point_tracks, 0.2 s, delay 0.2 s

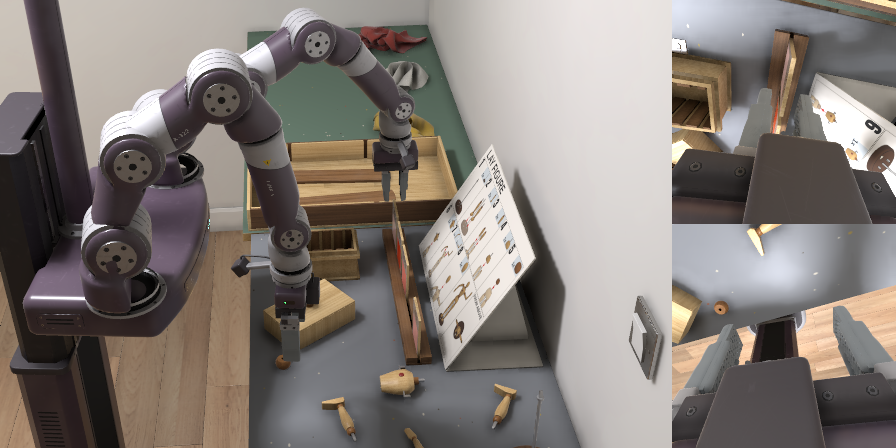R -72 191 1705, 1 83 56, -5 56 -83, 94. L 130 -68 2191, 2 82 57, 100 -5 4, 26. Base. Camera 2114, -2 -83 -56
0: (290.6, 277.8, 1.638)
1: (296.1, 312.4, 1.753)
2: (290.4, 355.3, 1.658)
10: (394.3, 145.6, 2.123)
11: (403.7, 192.0, 2.192)
12: (383.2, 193.0, 2.191)
base: (0.000, 0.000, 0.000)

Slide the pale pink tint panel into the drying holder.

0: (290.6, 277.8, 1.638)
1: (296.0, 312.4, 1.752)
2: (290.4, 355.3, 1.658)
10: (395.2, 150.8, 2.131)
11: (404.6, 196.8, 2.200)
12: (384.1, 197.9, 2.198)
